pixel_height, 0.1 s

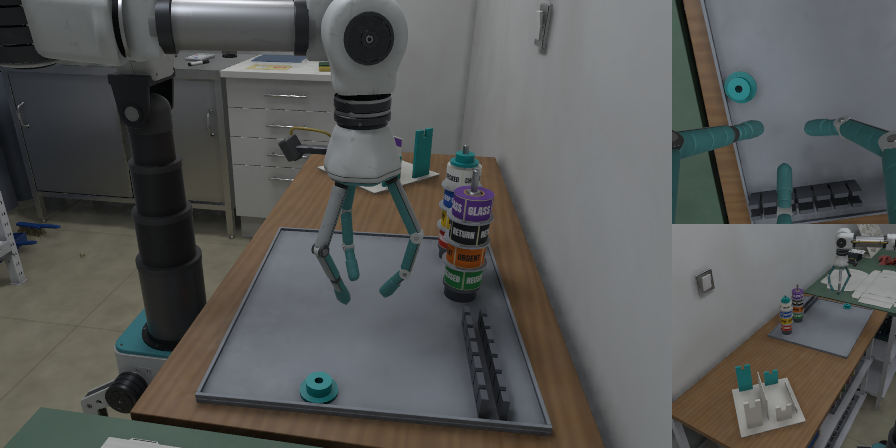R 35 334 540, 3 100 2, 70 -4 72, 45, tips 0 -29 199, 25 15 200, -25 15 200. Base. Camera 466, 0 42 91, 100 -1 0

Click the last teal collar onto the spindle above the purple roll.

R326329095498500502500t500500500i500500500m500500500 B500500500
